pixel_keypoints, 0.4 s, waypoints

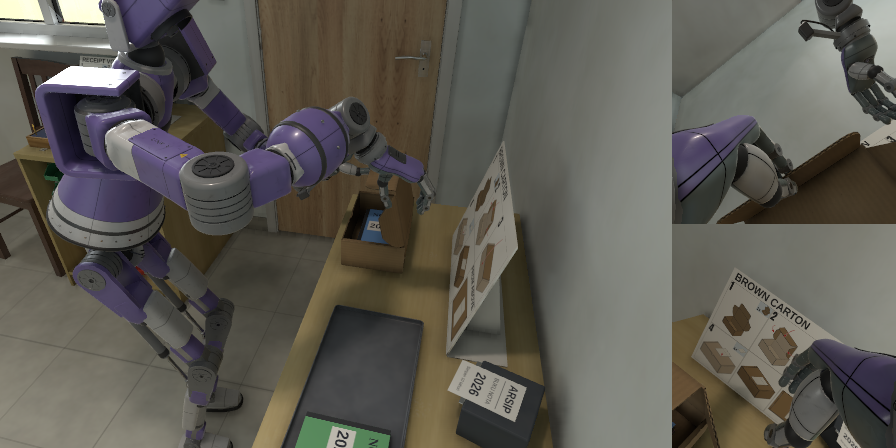R 140 -44 968, 10 78 62, 99 -2 -13, 48, tips 15 15 124, 21 78 125, 4 78 125, -13 79 122. L 107 -140 1155, 95 30 -6, -21 77 60, 0, tips 16 -37 124, 23 -50 126, 4 -50 125, -12 -50 122. Base. Camera 774, 0 -82 -57

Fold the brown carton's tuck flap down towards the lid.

R566390500549467500586466499t500500500i500500500r500500500 L497407513542429508544419508t502474488i496516493m500508496r500504498 B500500500
